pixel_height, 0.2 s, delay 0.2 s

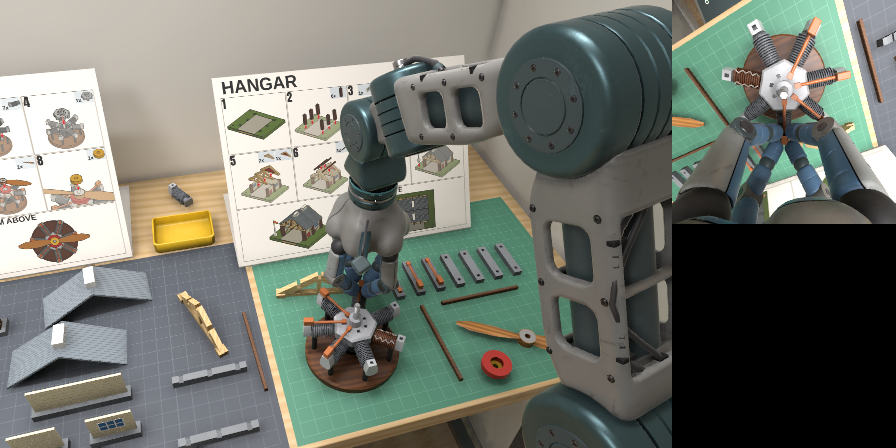R 67 604 530, 0 100 0, -59 0 81, 11, tips 0 -15 157, 16 0 157, 0 15 157, -15 0 158. Base. Camera 688, 3 68 73, 100 -5 0

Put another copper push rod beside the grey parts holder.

R361275092500500500489t500503499i495500498m500495498r505500497
